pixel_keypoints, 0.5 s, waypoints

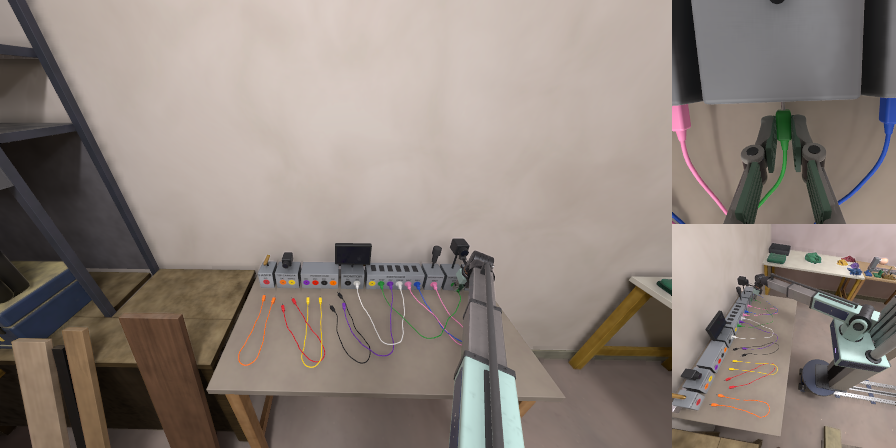R 564 295 1078, 1 65 76, 100 1 -2, 13. Base. Camera 1691, 0 -86 -50

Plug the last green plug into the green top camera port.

R630573508617591508621591508 B500500500
